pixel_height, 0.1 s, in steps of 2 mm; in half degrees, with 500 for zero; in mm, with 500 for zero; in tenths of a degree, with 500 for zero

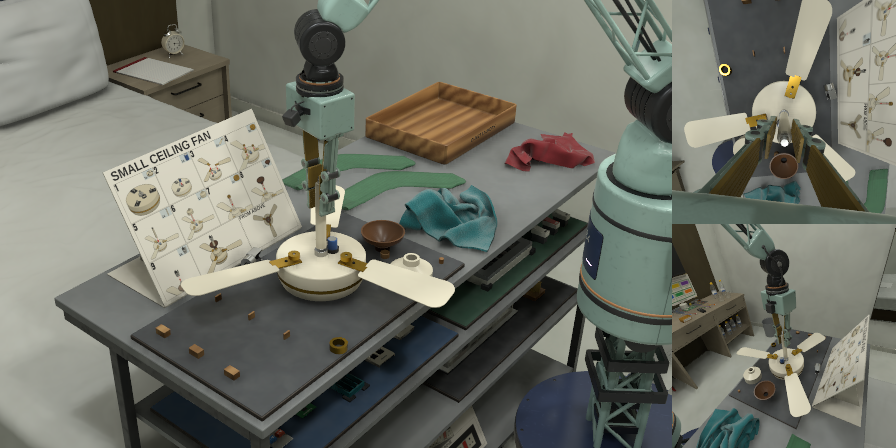R -30 873 1565, 0 100 0, -59 0 81, 30. Base. Camera 1885, 0 51 86, 100 0 0

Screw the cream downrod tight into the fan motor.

R320199506500460500500 B500500500
